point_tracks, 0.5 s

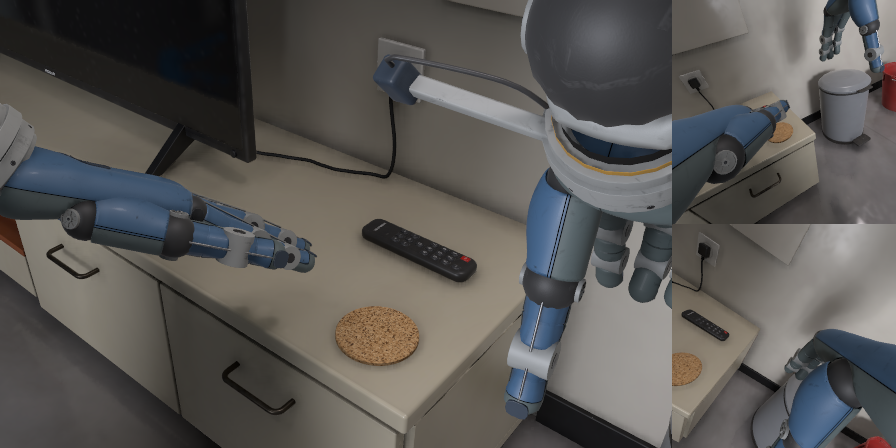R 196 79 567, -1 84 55, 65 -42 64, 154, tips 26 -17 196, 37 167 199, 7 168 200, -22 168 194. L -155 113 669, 19 92 33, -77 35 -53, 44, tips 93 -165 119, 46 -224 160, 8 -245 163, -31 -231 155. Camera 575, 0 -84 -55
0: (612.2, 193.1, 0.501)
1: (528.2, 381.9, 0.511)
2: (620.9, 271.8, 0.623)
3: (0.026, -0.017, 0.196)
4: (0.037, 0.167, 0.199)
5: (0.007, 0.168, 0.200)
6: (-0.022, 0.168, 0.194)
10: (135.8, 225.3, 0.629)
11: (140.9, 357.4, 0.652)
12: (201.0, 327.8, 0.686)
13: (0.093, -0.165, 0.119)
14: (0.046, -0.224, 0.160)
15: (0.008, -0.245, 0.163)
16: (-0.031, -0.231, 0.155)

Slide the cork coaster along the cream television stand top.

done
